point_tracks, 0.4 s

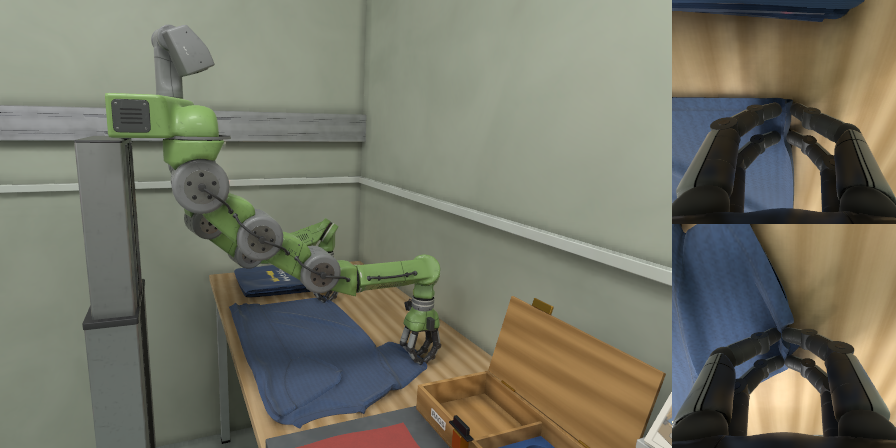R 233 371 1275, -2 98 22, 94 -6 34, 0, tips 18 -10 144, 18 6 142, -18 8 143, -18 -7 143. L -40 271 1690, -2 97 23, 93 -6 35, 8, tips 19 14 145, 18 -11 144, -18 -11 144, -18 11 145. Base. Camera 650, 2 -98 -22
0: (421.1, 316.1, 1.248)
1: (415.4, 356.8, 1.271)
2: (421.7, 355.7, 1.278)
3: (0.018, -0.010, 0.144)
4: (0.018, 0.006, 0.142)
5: (-0.018, 0.008, 0.143)
6: (-0.018, -0.007, 0.143)
10: (324.6, 265.6, 1.663)
11: (327.8, 296.1, 1.695)
12: (320.5, 297.0, 1.685)
13: (0.019, 0.014, 0.145)
14: (0.018, -0.011, 0.144)
15: (-0.018, -0.011, 0.144)
16: (-0.018, 0.011, 0.145)
base: (0.000, 0.000, 0.000)

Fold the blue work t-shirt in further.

0: (420.3, 316.3, 1.249)
1: (414.7, 357.1, 1.271)
2: (421.0, 355.9, 1.278)
3: (0.018, 0.010, 0.134)
4: (0.018, -0.020, 0.127)
5: (-0.018, -0.020, 0.126)
6: (-0.018, 0.021, 0.126)
10: (323.8, 266.0, 1.662)
11: (325.9, 296.7, 1.693)
12: (320.8, 297.3, 1.686)
13: (0.019, -0.011, 0.133)
14: (0.018, 0.020, 0.127)
15: (-0.018, 0.019, 0.127)
16: (-0.018, -0.021, 0.126)
